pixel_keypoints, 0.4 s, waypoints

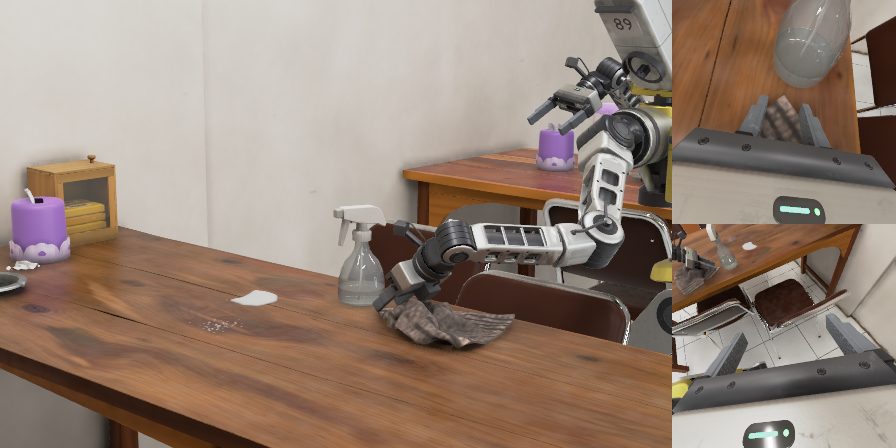R 501 -236 2520, -77 61 -20, -44 -28 85, 110. L 100 144 1986, -51 54 67, 73 -14 67, 44. Camera 583, 0 -98 -21

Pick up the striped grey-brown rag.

R746306500 L588572502
